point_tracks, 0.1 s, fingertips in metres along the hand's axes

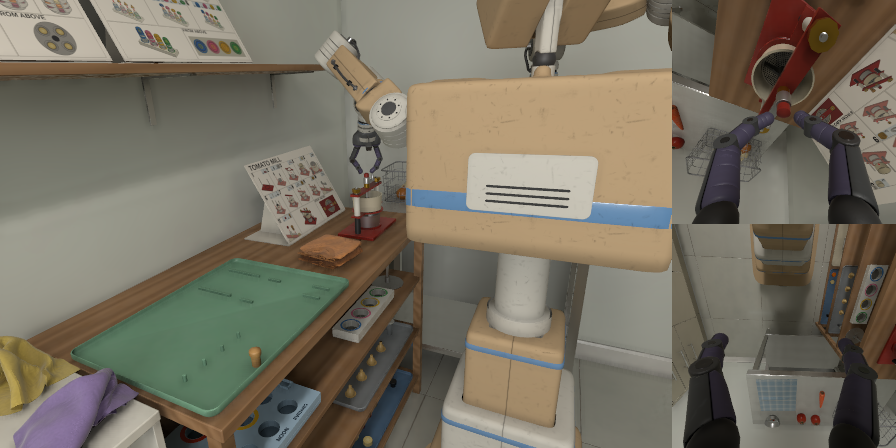R 490 -183 1029, 5 94 32, -88 -11 46, 126, tips 0 -74 146, 0 74 147. L 104 -187 1441, 3 80 60, -100 7 -4, 22, tips 0 20 146, 0 -19 147. Base. Camera 518, -5 -94 -33
0: (540.2, 97.5, 0.990)
1: (568.9, 149.3, 0.996)
2: (503.2, 147.7, 1.063)
3 thumb: (0.000, -0.074, 0.146)
4 index: (0.000, 0.074, 0.147)
10: (365.6, 136.2, 1.369)
11: (359.1, 168.9, 1.440)
12: (371.4, 168.1, 1.442)
13 thumb: (0.000, 0.020, 0.146)
14 index: (0.000, -0.019, 0.147)
base: (0.000, 0.000, 0.000)

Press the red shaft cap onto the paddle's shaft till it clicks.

0: (540.1, 97.6, 0.990)
1: (568.8, 149.3, 0.996)
2: (503.1, 147.7, 1.063)
10: (365.4, 136.2, 1.369)
11: (358.9, 168.9, 1.440)
12: (371.2, 168.1, 1.442)
13 thumb: (0.000, 0.019, 0.146)
14 index: (0.000, -0.020, 0.147)
